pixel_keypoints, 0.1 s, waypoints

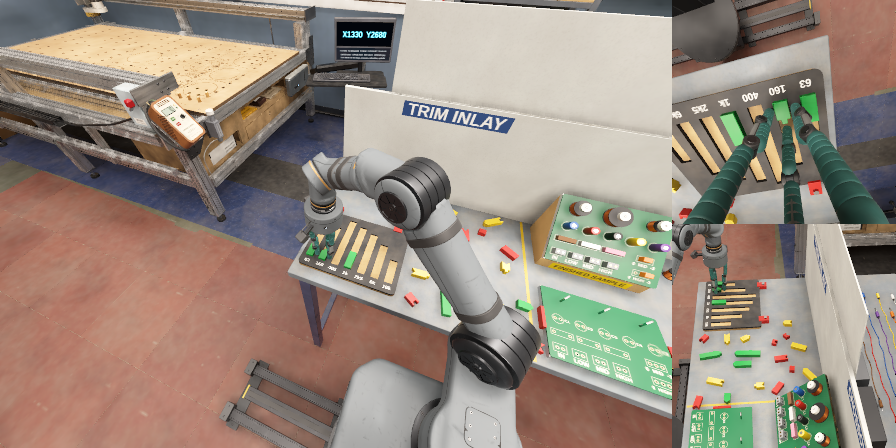R -34 81 785, -1 65 76, -99 9 -9, 32. Base. Camera 680, 0 -64 -77

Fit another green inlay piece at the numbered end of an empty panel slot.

R488493475497530478481533477 B500501500
